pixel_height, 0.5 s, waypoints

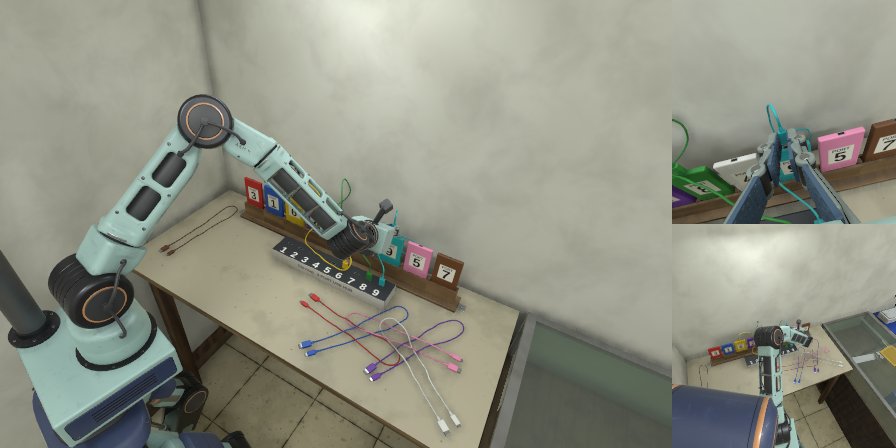R 171 669 824, 46 49 74, 85 -1 -53, 11. Base. Camera 865, 2 62 78, 100 -3 0

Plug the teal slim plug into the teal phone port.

R390229188501500499489 B500500500
